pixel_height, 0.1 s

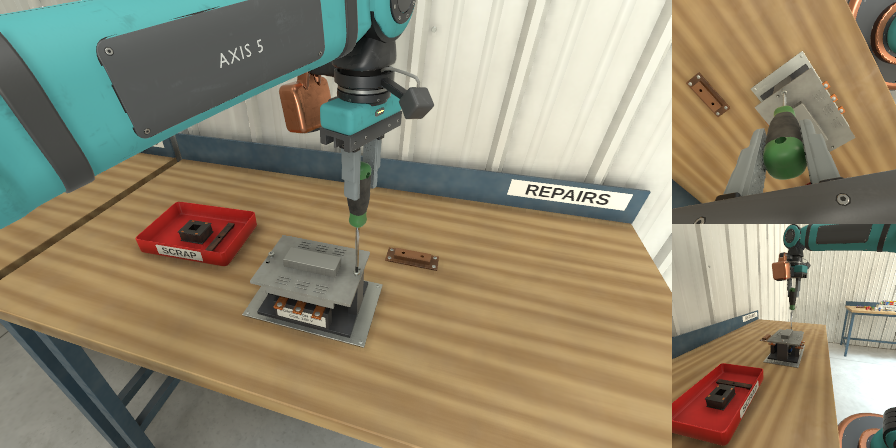R 31 247 432, 0 100 0, -64 0 -77, 31. Base. Camera 515, -1 59 81, 100 2 0

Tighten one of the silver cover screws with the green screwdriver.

R358185267500566500469 B500500500
